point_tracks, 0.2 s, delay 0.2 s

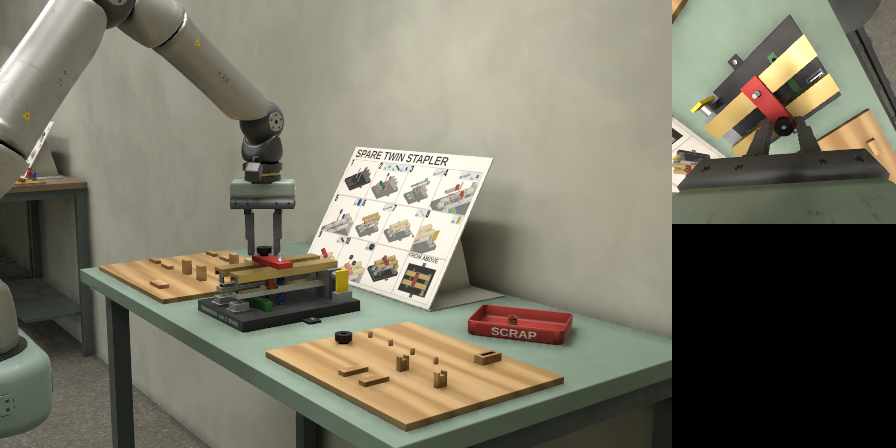R -128 43 1408, 0 99 16, -100 0 -1, 34. Base. Camera 373, 0 -99 -16
0: (261.9, 179.8, 1.389)
1: (278.3, 247.1, 1.408)
2: (247.8, 247.2, 1.408)
base: (0.000, 0.000, 0.000)

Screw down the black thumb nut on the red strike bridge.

0: (261.7, 179.9, 1.389)
1: (272.7, 244.9, 1.429)
2: (253.1, 249.6, 1.386)
